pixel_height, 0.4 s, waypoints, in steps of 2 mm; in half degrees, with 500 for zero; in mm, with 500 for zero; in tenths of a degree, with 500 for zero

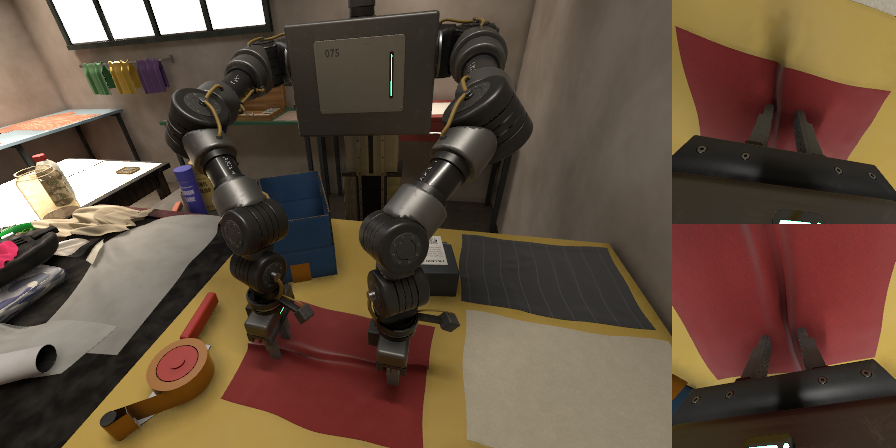R -162 552 411, 0 100 0, -28 0 -96, 38. L 64 552 342, 0 100 0, -28 0 -96, 29. Base. Camera 1366, -4 54 84, 100 8 0

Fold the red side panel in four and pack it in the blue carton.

R279343405500500500482 L393369405500500500493 B501500500
